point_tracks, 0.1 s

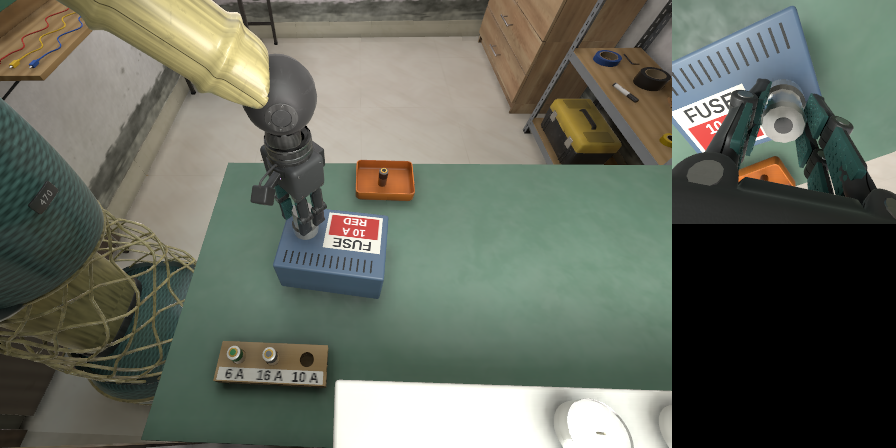R -59 -19 554, 3 56 83, -68 -59 42, 37. Camera 599, -3 -56 -83
0: (291.9, 163.6, 0.454)
1: (312.0, 221.5, 0.542)
2: (291.5, 203.0, 0.566)

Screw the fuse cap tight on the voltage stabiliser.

0: (293.1, 163.3, 0.455)
1: (306.1, 215.0, 0.550)
2: (298.9, 208.4, 0.558)
